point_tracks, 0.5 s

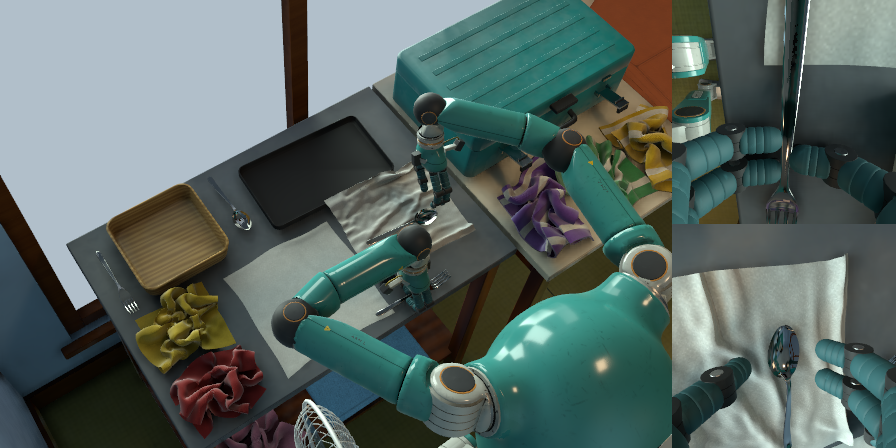R 222 -70 1942, 8 75 66, 43 57 -70, 45, tips 0 -32 146, 12 30 147, -12 30 146. L 171 166 1883, 5 55 84, -52 -70 49, 3, tips 0 12 128, 12 -9 130, -12 -8 130. Base. Camera 2466, 2 -52 -85
0: (429.7, 151.3, 1.863)
1: (423.2, 185.3, 1.965)
2: (437.4, 200.4, 1.919)
3: (0.000, -0.032, 0.146)
4: (0.012, 0.030, 0.147)
5: (-0.012, 0.030, 0.146)
10: (411.8, 270.1, 1.783)
11: (407.7, 292.8, 1.889)
12: (413.4, 300.4, 1.877)
13: (0.000, 0.012, 0.128)
14: (0.012, -0.009, 0.130)
15: (-0.012, -0.008, 0.130)
base: (0.000, 0.000, 0.000)

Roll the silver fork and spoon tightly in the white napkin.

0: (440.2, 152.5, 1.849)
1: (432.6, 185.2, 1.951)
2: (444.4, 198.1, 1.918)
3: (0.000, -0.023, 0.146)
4: (0.012, 0.022, 0.147)
5: (-0.012, 0.022, 0.147)
10: (412.0, 268.5, 1.777)
11: (408.2, 291.9, 1.882)
12: (413.3, 298.6, 1.872)
13: (0.000, 0.009, 0.127)
14: (0.012, -0.006, 0.128)
15: (-0.012, -0.004, 0.128)
